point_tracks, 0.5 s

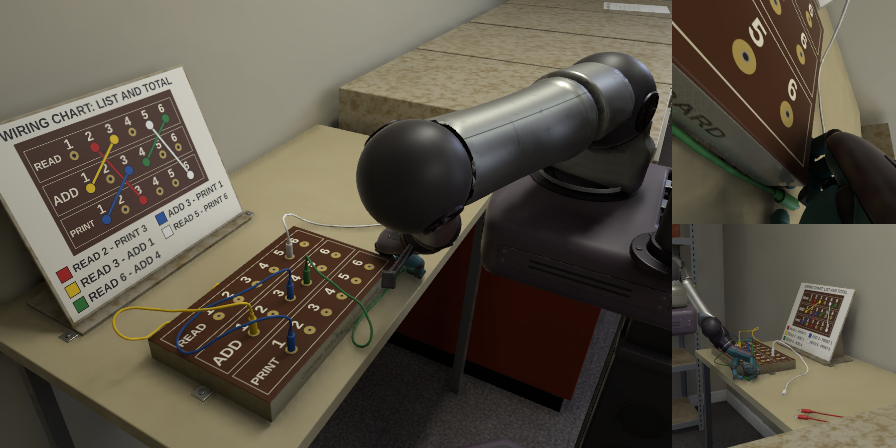R 132 85 1032, 35 56 75, -70 -37 61, 10, tips 18 29 106, 17 65 108, 6 44 74, -10 40 66, -21 39 60. Base. Camera 612, 0 -85 -52
0: (386.9, 233.0, 0.942)
1: (410.7, 270.8, 1.023)
2: (398.2, 264.1, 1.042)
3: (0.018, 0.029, 0.106)
4: (0.017, 0.065, 0.108)
5: (0.006, 0.044, 0.074)
6: (-0.010, 0.040, 0.066)
7: (-0.021, 0.039, 0.060)
base: (0.000, 0.000, 0.000)

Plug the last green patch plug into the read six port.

0: (386.9, 233.9, 0.943)
1: (408.9, 270.6, 1.026)
2: (400.0, 265.8, 1.040)
3: (0.018, 0.034, 0.106)
4: (0.018, 0.057, 0.107)
